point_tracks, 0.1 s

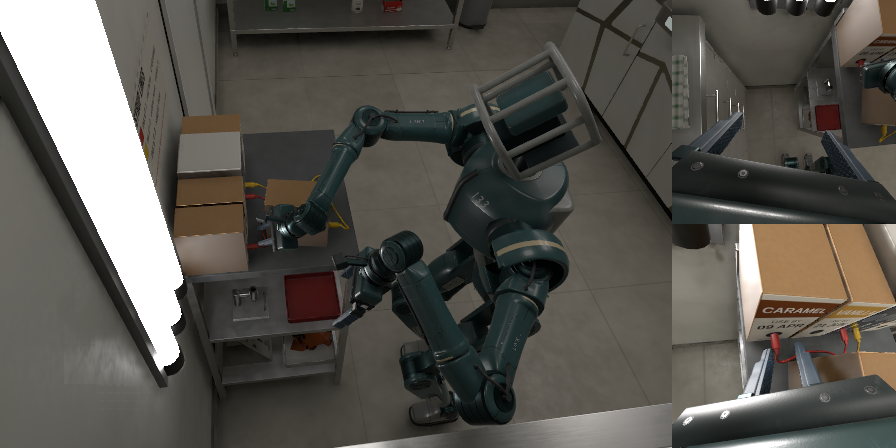R -190 29 1344, -63 20 75, -11 -98 17, 30. L 16 153 1068, -49 50 71, 14 -76 63, 110. Base. Camera 1178, 5 -63 -77
0: (288.2, 225.2, 1.254)
1: (263.1, 243.6, 1.340)
2: (261.4, 224.7, 1.348)
10: (373.9, 271.4, 0.983)
11: (346.5, 271.0, 1.110)
12: (338.4, 324.4, 1.027)
base: (0.000, 0.000, 0.000)

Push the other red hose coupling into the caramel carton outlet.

0: (296.2, 209.8, 1.219)
1: (272.2, 240.3, 1.298)
2: (268.7, 206.2, 1.319)
10: (373.9, 271.2, 0.983)
11: (346.4, 270.9, 1.110)
12: (338.6, 324.4, 1.027)
